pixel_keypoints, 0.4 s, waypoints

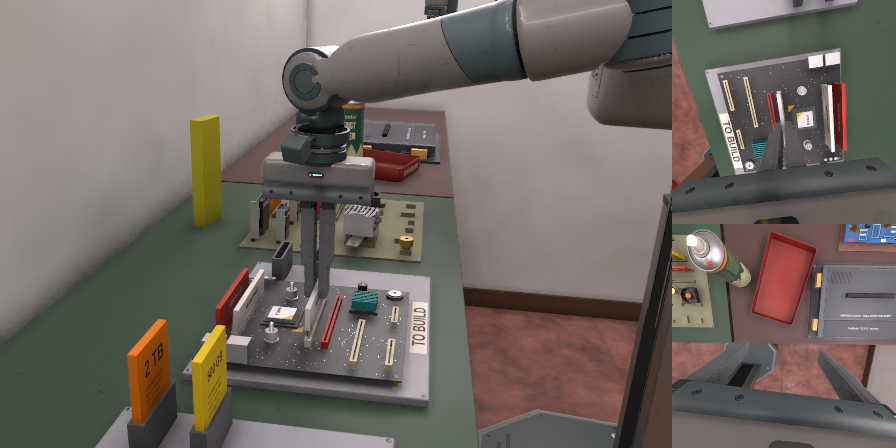R 242 -394 1591, -3 94 33, 27 -31 91, 128. L -24 79 815, -3 94 33, -99 -7 13, 5. Base. Camera 411, 3 -94 -33

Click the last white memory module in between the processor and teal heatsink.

R600186500592266500600258500 L483475507473606506488609507 B500500500
